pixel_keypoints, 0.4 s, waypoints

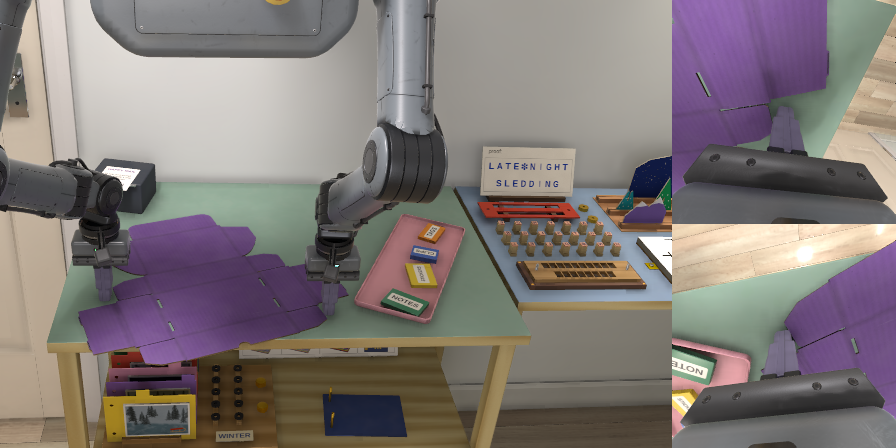R -14 154 1443, -8 86 50, -99 0 -16, 0. L -428 126 1424, -8 86 50, -99 -1 -15, 0. Base. Camera 870, 8 -86 -50

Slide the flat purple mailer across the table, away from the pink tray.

R488544493490624494479625494 L265502523264583522278583523 B500500500
